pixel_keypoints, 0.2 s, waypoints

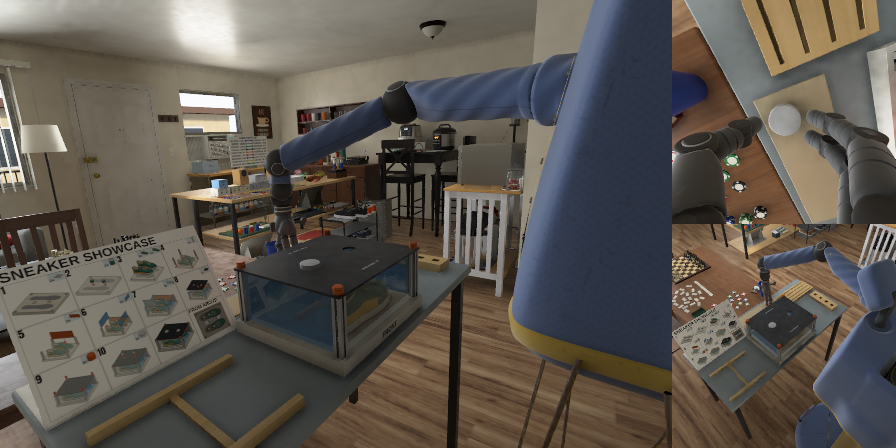R -172 138 1282, 5 97 22, 47 17 -87, 57, tips 0 -40 176, 15 39 178, -15 39 178. Base. Camera 476, -4 -97 -23

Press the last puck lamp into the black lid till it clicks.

R448516503447559507456569500t500500500i500500500m500500500 B500500500
